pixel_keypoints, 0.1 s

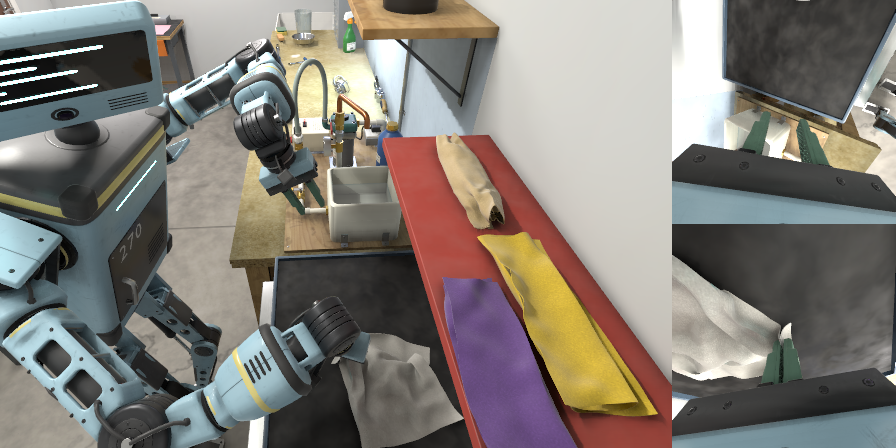R 13 258 784, 10 47 88, -95 -22 22, 2. L -56 -43 846, 42 66 62, -91 35 24, 38. Base. Camera 746, 0 -74 -67

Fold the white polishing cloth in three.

R493671495503691498490687496 L446408500 B500500500
